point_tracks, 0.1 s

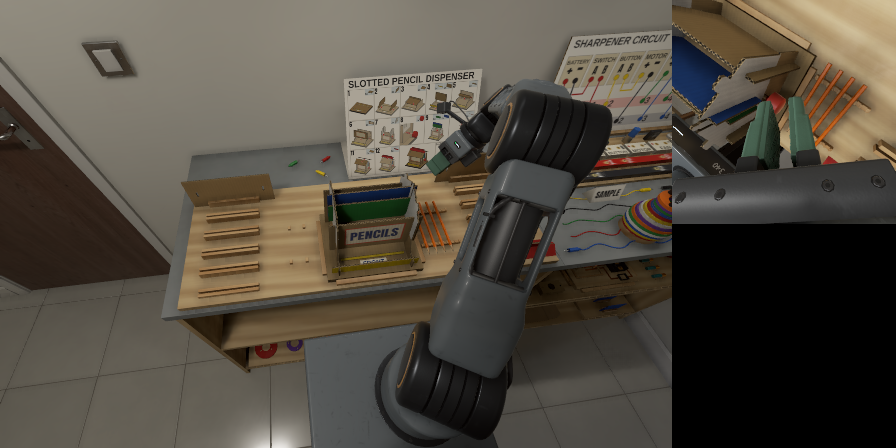R 249 -144 765, -53 50 69, 63 -31 71, 13. Base. Head -8 55. Camera 753, 0 -57 -82
0: (476.1, 131.1, 0.683)
1: (432.7, 166.3, 0.754)
2: (438.0, 164.0, 0.777)
base: (0.000, 0.000, 0.000)
head: (-0.141, 0.959)

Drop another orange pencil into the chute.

0: (473.6, 146.3, 0.733)
1: (433.9, 178.0, 0.807)
2: (440.7, 177.5, 0.828)
head: (-0.142, 0.959)
